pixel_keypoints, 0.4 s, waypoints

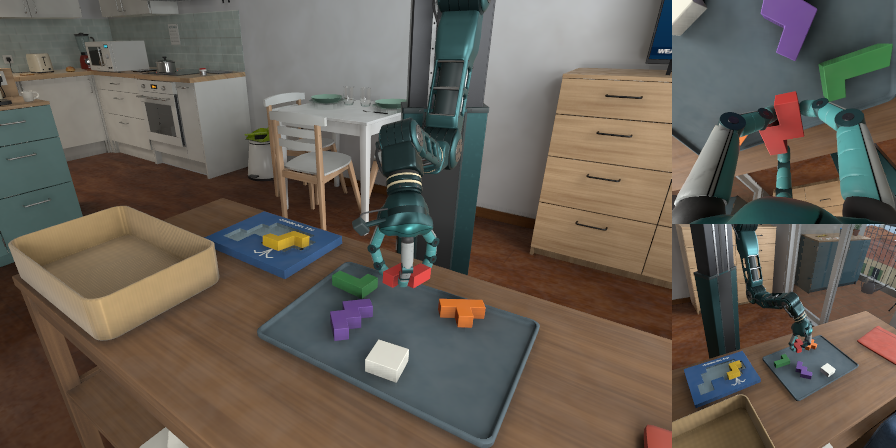R 120 92 774, 3 91 41, -1 -41 91, 49, tips 0 -14 153, 25 14 153, -48 28 152. Base. Camera 475, -2 -91 -42

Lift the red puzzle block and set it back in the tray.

R567492506566593515561570497t500512495i488493496m509495501 B500500500
